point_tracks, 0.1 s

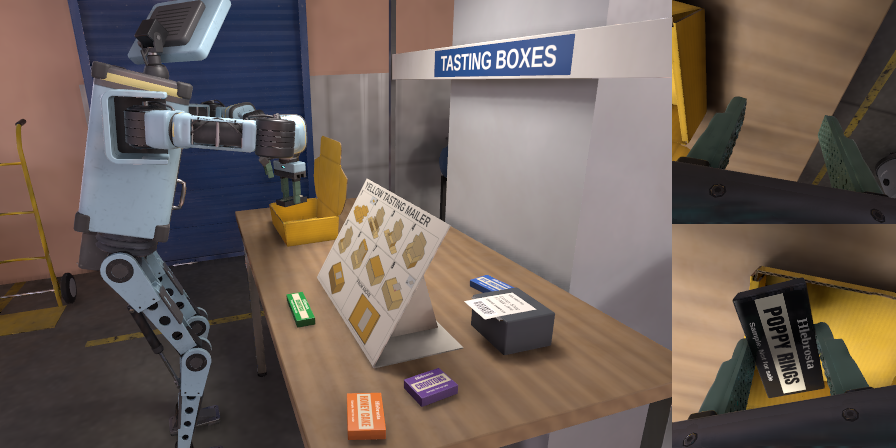R -145 -84 1469, 4 95 30, -67 -20 72, 48. L -263 -201 1775, 21 91 36, -31 -29 91, 60. Base. Camera 1326, -4 -95 -31
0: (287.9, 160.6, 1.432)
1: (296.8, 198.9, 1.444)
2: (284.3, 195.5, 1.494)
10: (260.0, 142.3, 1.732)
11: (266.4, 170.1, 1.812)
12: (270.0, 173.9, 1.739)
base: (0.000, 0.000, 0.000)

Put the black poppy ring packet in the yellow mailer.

0: (290.6, 158.9, 1.480)
1: (297.4, 196.1, 1.493)
2: (288.9, 192.6, 1.542)
10: (259.9, 142.1, 1.733)
11: (266.3, 170.0, 1.812)
12: (269.9, 173.7, 1.739)
